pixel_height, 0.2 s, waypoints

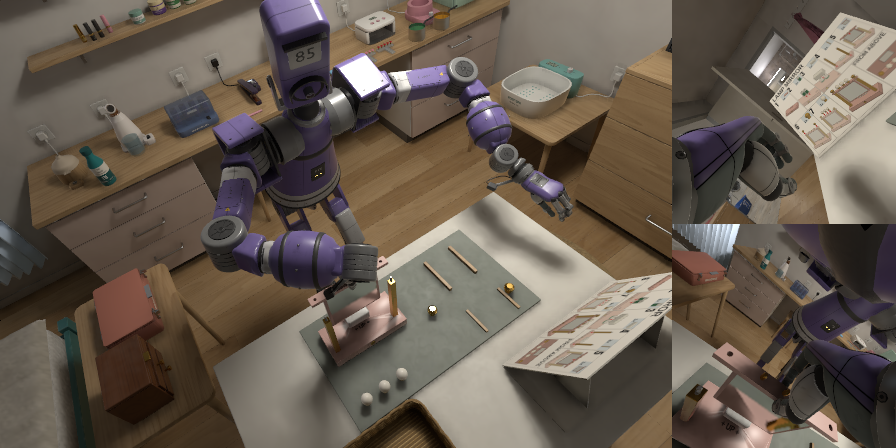R -97 837 530, 9 100 2, -49 3 87, 8, tips 15 31 124, 15 63 125, 7 45 63, -10 42 56. L 501 947 766, 49 83 -26, -46 50 73, 22, tips 15 -28 125, 24 -65 126, 7 -65 126, -10 -40 66. Base. Camera 1087, -12 75 65, 99 15 0

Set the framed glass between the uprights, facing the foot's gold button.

R347279251500500500492t504535483i507464481m500500500r500500500 L556213141500500500499t500500500r500500500 B500500500
